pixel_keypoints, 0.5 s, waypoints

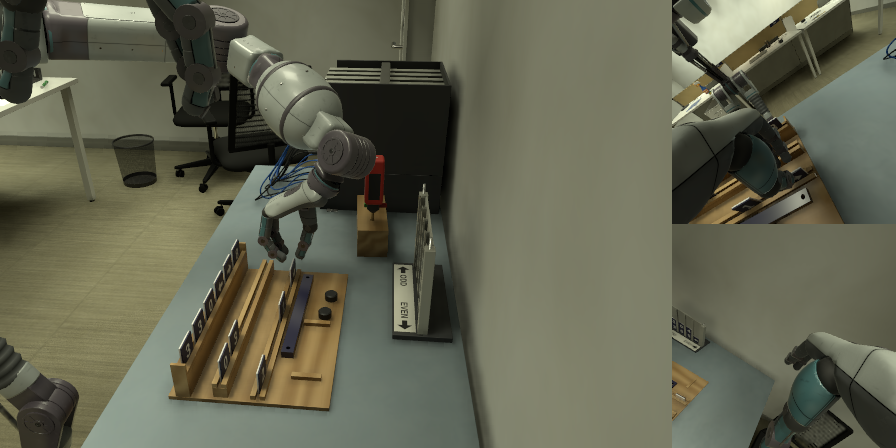R -170 -105 395, 0 88 47, 100 4 -7, 119, tips 21 -14 152, 30 130 154, 6 130 155. L -93 54 1104, 0 88 47, 99 5 -9, 15, tips 21 -40 154, 30 -75 154, 6 -76 154. Base. Camera 1433, 0 -88 -47

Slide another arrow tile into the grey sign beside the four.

R233085500t500500500 L452478511465555511445554511t500501500i500500500 B500500500
